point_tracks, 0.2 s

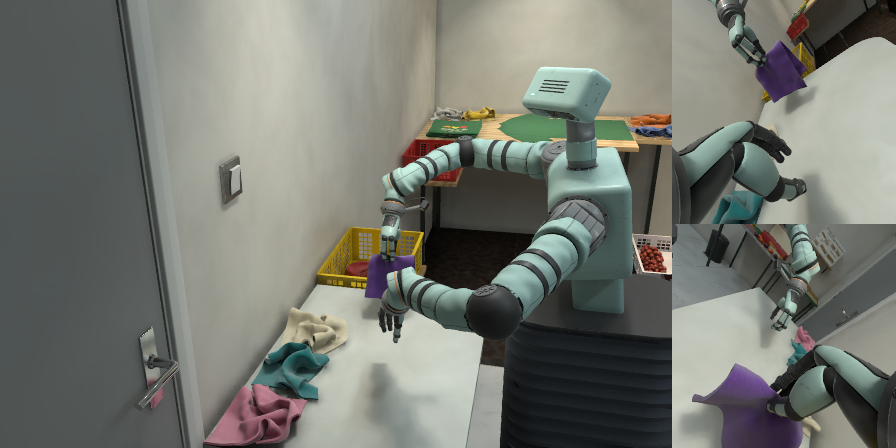R 146 91 1717, 2 94 33, -39 32 -86, 4, tips 11 23 105, 18 39 105, 3 40 106. L 131 254 1510, 2 91 41, 31 39 -87, 34, tips 13 -16 105, 18 -62 105, 3 -62 105. Base. Camera 997, -3 -93 -36
0: (390.0, 214.4, 1.677)
1: (391.1, 255.4, 1.727)
2: (388.2, 258.7, 1.706)
3: (0.011, 0.023, 0.105)
4: (0.018, 0.039, 0.105)
5: (0.003, 0.040, 0.106)
10: (391.4, 286.9, 1.460)
11: (395.2, 337.7, 1.487)
12: (386.4, 325.5, 1.533)
13: (0.013, -0.016, 0.105)
14: (0.018, -0.062, 0.105)
15: (0.003, -0.062, 0.105)
base: (0.000, 0.000, 0.000)

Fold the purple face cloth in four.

0: (390.2, 210.1, 1.703)
1: (391.4, 250.9, 1.751)
2: (388.3, 253.4, 1.735)
3: (0.015, 0.048, 0.097)
4: (0.015, 0.025, 0.098)
5: (0.004, 0.032, 0.101)
10: (391.3, 287.0, 1.460)
11: (395.2, 337.8, 1.486)
12: (386.4, 325.6, 1.533)
15: (0.003, -0.063, 0.105)
